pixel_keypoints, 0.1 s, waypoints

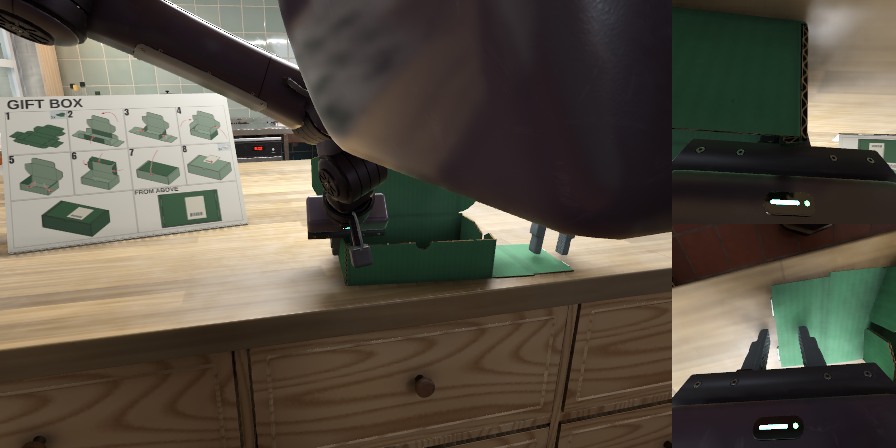R 344 35 697, -8 95 29, -99 -5 -11, 35. L 9 37 701, -5 49 87, -100 4 -8, 9. Base. Camera 268, -2 -95 -30

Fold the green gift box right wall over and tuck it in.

R726428503723538503694537503 L510486504499540507511539506 B500501500
